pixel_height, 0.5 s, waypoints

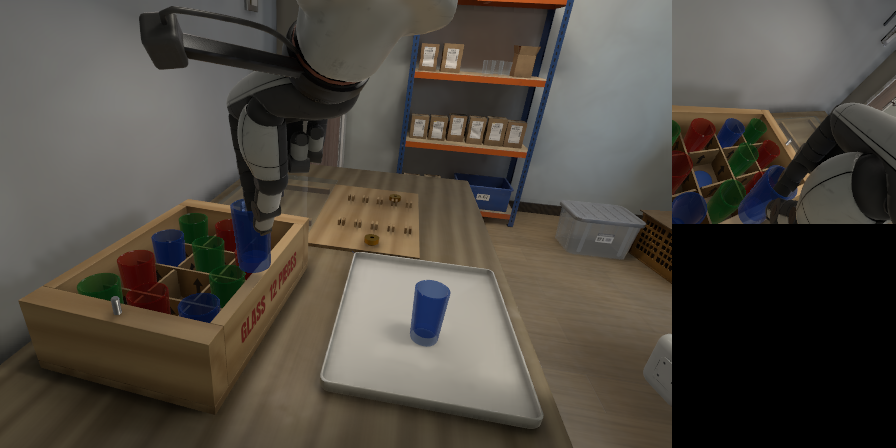R -74 182 409, -8 98 18, -42 -20 89, 0, tips 21 57 176, 23 76 178, 9 64 90, -15 61 80, -31 59 72. Base. Camera 376, 2 42 91, 100 -6 0

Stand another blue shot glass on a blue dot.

R181207184503474503500t503513496i502487496m500500500r500501499l501500500 B500500500
